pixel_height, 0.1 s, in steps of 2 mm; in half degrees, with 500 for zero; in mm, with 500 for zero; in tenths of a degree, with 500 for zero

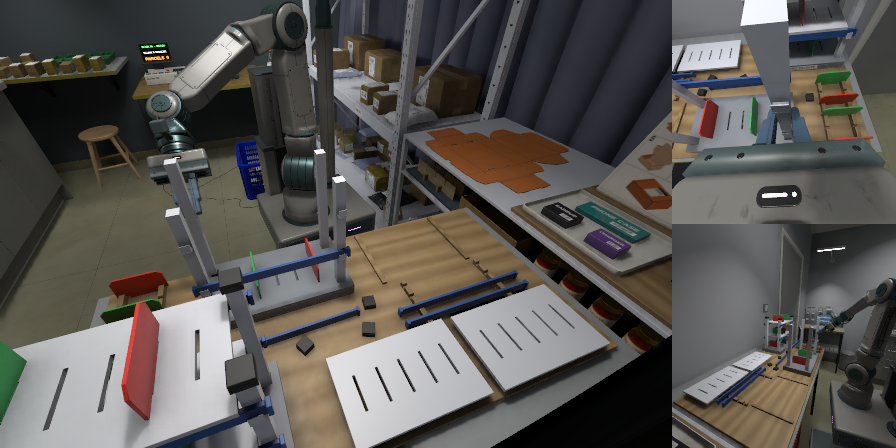R -306 373 510, 26 65 -71, -94 0 -35, 19. Base. Camera 1420, -1 63 78, 100 1 0

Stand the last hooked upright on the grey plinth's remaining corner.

R190209523500500500481
